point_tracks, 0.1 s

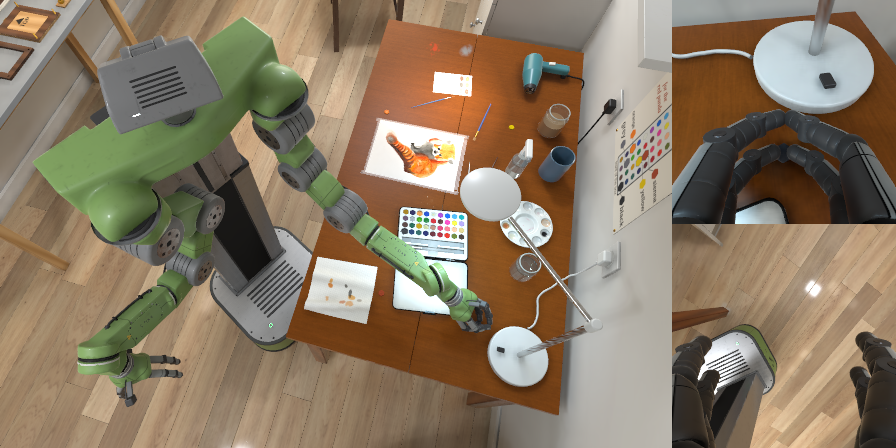R -495 412 1163, 8 50 86, -94 34 -11, 126, tips 18 -74 147, 18 74 147, -18 74 147, -18 -74 147. L 440 296 1305, 69 57 44, -45 82 -35, 0, tips 18 7 146, 18 -6 146, -18 -11 146, -18 11 146. Base. Camera 1352, -3 -41 -91
0: (127.5, 367.6, 1.059)
1: (176.1, 367.1, 1.171)
2: (122.3, 387.6, 1.155)
3: (0.018, -0.074, 0.147)
4: (0.018, 0.074, 0.147)
5: (-0.018, 0.074, 0.147)
6: (-0.018, -0.074, 0.147)
10: (459.4, 302.2, 1.251)
11: (480.7, 325.0, 1.301)
12: (482.9, 319.0, 1.308)
13: (0.018, 0.007, 0.146)
14: (0.018, -0.006, 0.146)
15: (-0.018, -0.011, 0.146)
16: (-0.018, 0.011, 0.146)
base: (0.000, 0.000, 0.000)

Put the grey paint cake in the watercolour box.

0: (127.5, 367.6, 1.059)
1: (176.2, 367.1, 1.171)
2: (122.4, 387.7, 1.155)
10: (460.0, 301.4, 1.245)
11: (481.4, 324.3, 1.294)
12: (483.7, 318.3, 1.301)
13: (0.018, 0.004, 0.145)
14: (0.018, -0.002, 0.144)
15: (-0.018, -0.008, 0.144)
16: (-0.018, 0.008, 0.145)
base: (0.000, 0.000, -0.001)
